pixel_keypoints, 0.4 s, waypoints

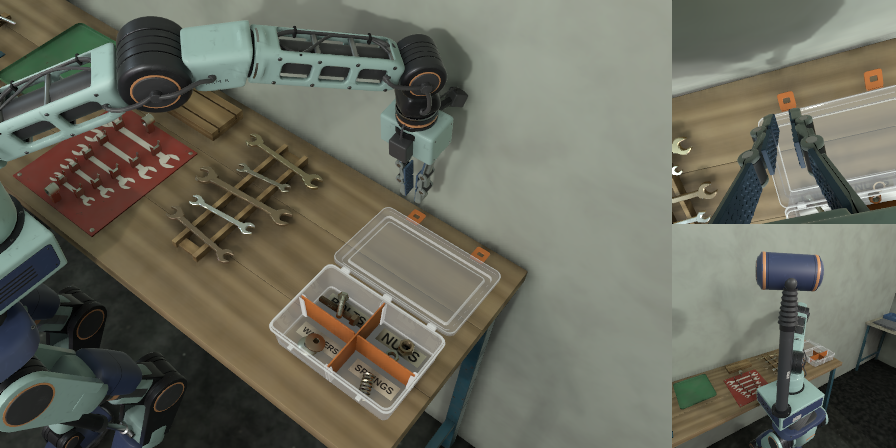R 133 -62 1221, 7 55 84, 78 49 -38, 16. Base. Camera 1851, 0 -62 -79

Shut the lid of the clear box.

R578374501569434501586449501
